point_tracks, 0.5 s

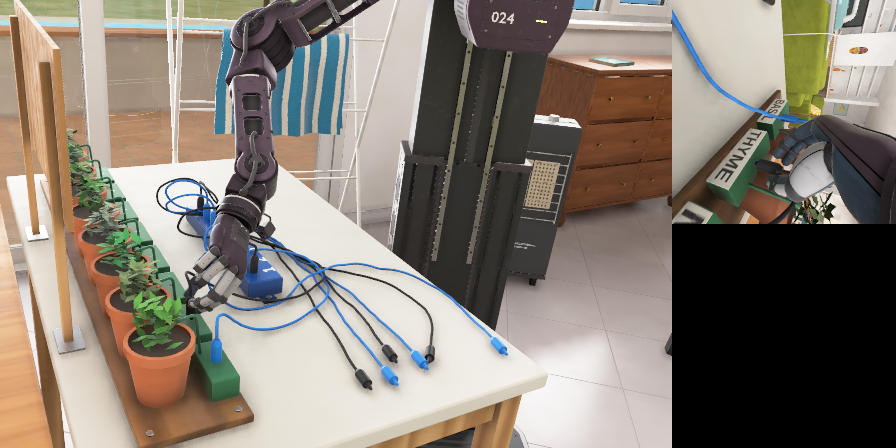R -191 100 878, -71 71 -6, 47 40 -79, 19, tips 12 24 104, 20 55 105, 6 55 105, -9 34 53, -18 33 47. Base. Camera 536, 9 -91 -40
0: (257.6, 234.0, 0.885)
1: (190.4, 289.7, 0.893)
2: (198.7, 303.6, 0.862)
3: (0.012, 0.024, 0.104)
4: (0.020, 0.055, 0.105)
5: (0.006, 0.055, 0.105)
6: (-0.009, 0.034, 0.053)
7: (-0.018, 0.033, 0.047)
base: (0.000, 0.000, 0.000)

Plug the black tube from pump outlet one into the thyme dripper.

0: (238.4, 220.2, 0.849)
1: (192.7, 285.3, 0.892)
2: (194.6, 299.6, 0.859)
6: (-0.009, 0.034, 0.055)
7: (-0.018, 0.034, 0.049)
